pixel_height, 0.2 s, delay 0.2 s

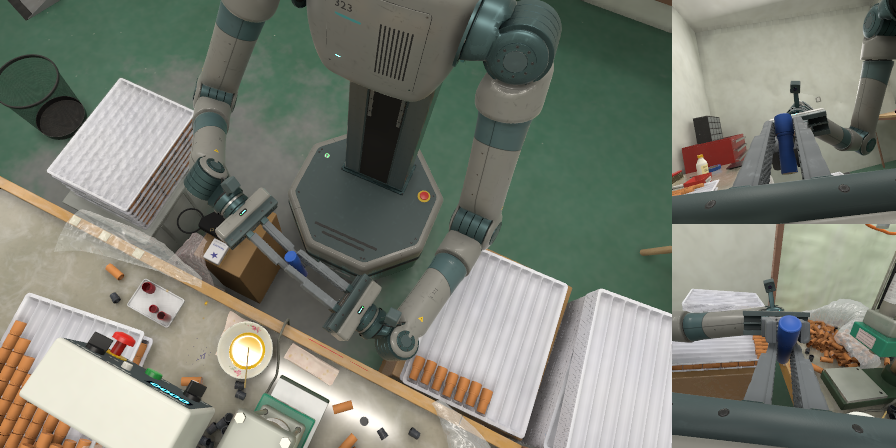R -71 921 242, 72 19 -67, -68 0 -73, 18. L -69 890 242, -77 -33 55, 56 8 83, 26. Base. Camera 1136, 1 94 34, 100 -1 0

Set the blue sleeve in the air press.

R296266215500500500494 L296262247500499500508 B500500500
